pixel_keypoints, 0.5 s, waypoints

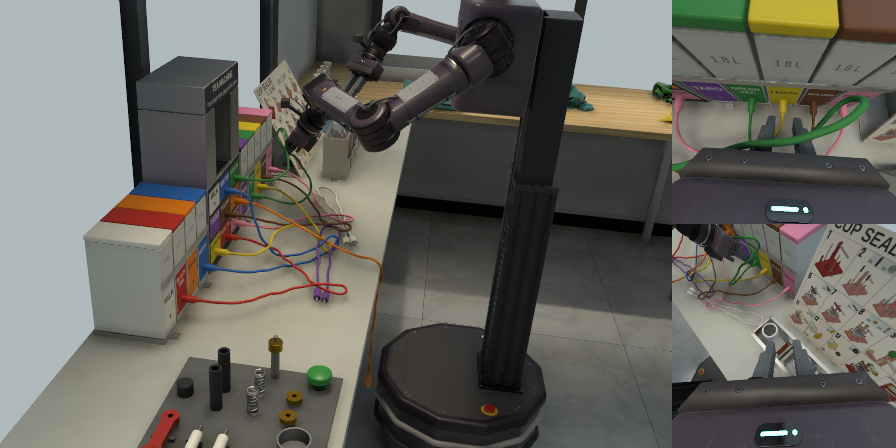R 39 -404 2225, -54 84 -9, -66 -36 66, 24. L -154 -176 1988, -60 66 44, 19 -42 89, 24. Base. Camera 1620, 5 -90 -44

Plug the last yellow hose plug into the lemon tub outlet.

R532257500516307500507302500 L483323448461366456454373457 B500500500
